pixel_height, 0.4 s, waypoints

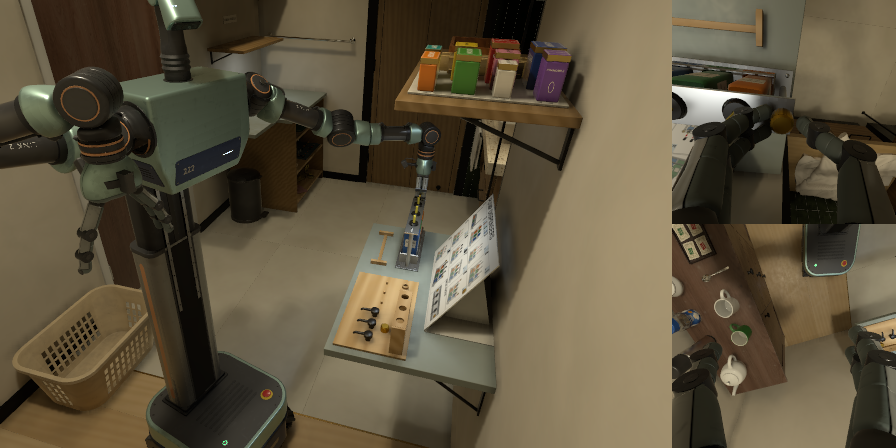R -331 392 595, 0 100 0, 50 0 87, 126, tips 0 -75 146, 12 74 147, -12 74 147. L 336 715 1458, 0 100 0, 20 0 98, 25, tips 0 22 146, 12 -20 147, -12 -20 147. Base. Camera 882, 1 51 86, 100 -3 0

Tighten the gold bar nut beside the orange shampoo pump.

R126241491500500500500 L419193167500398500500t500500500i500500500m500500500 B500500500
